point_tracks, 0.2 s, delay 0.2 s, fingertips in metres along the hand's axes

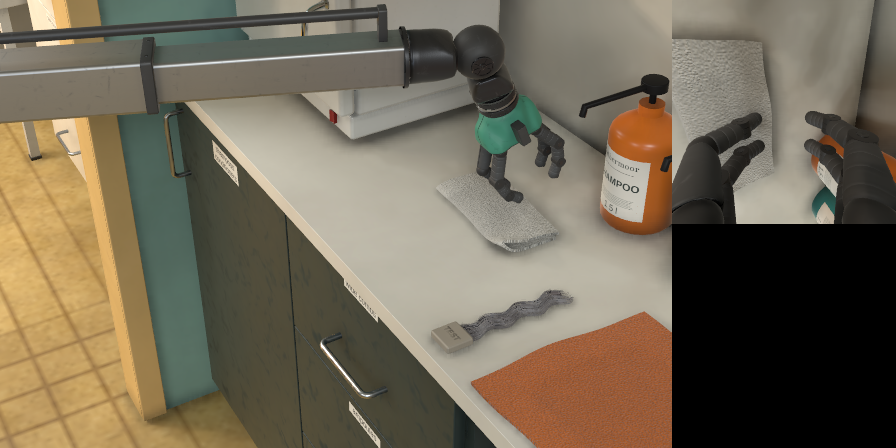R 288 -71 1676, 39 66 65, 83 -55 6, 48, tips 18 -32 146, 18 32 147, -18 32 146, -18 -32 147. Camera 1855, -4 -82 -57
0: (504.0, 118.1, 1.599)
1: (508.7, 188.2, 1.674)
2: (545.8, 163.3, 1.678)
3 thumb: (0.018, -0.032, 0.146)
4 index: (0.018, 0.032, 0.147)
5 middle: (-0.018, 0.032, 0.146)
6 ring: (-0.018, -0.032, 0.147)

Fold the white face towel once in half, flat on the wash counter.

0: (509.9, 110.9, 1.596)
1: (526.9, 175.5, 1.675)
2: (561.3, 145.6, 1.671)
4 index: (0.018, 0.032, 0.146)
